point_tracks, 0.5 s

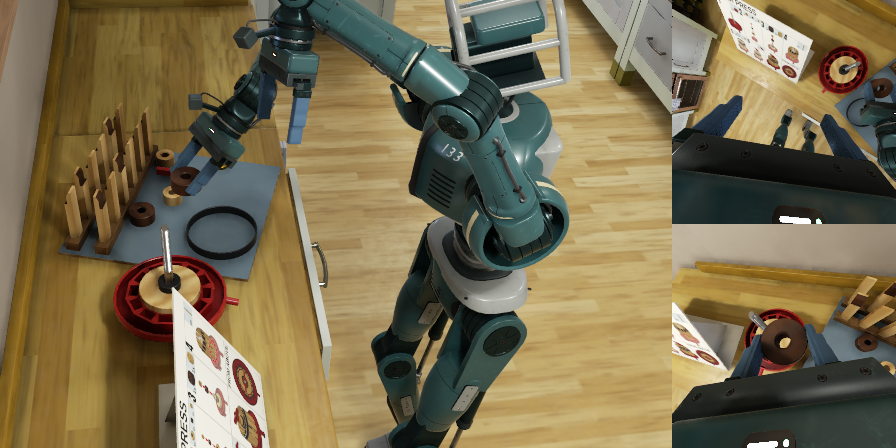R -284 -85 1594, -64 75 15, -55 -59 59, 56. L -88 -156 1308, -17 91 38, -45 -41 80, 110. Base. Camera 2239, 7 -74 -67
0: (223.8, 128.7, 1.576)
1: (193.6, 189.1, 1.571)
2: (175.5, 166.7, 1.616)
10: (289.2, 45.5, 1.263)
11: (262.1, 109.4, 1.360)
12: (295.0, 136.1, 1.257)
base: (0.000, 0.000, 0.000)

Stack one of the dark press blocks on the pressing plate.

0: (223.5, 128.6, 1.576)
1: (192.1, 187.5, 1.575)
2: (176.4, 168.1, 1.614)
10: (288.6, 45.5, 1.263)
11: (261.6, 109.4, 1.361)
12: (294.4, 136.0, 1.257)
base: (0.008, 0.069, -0.060)
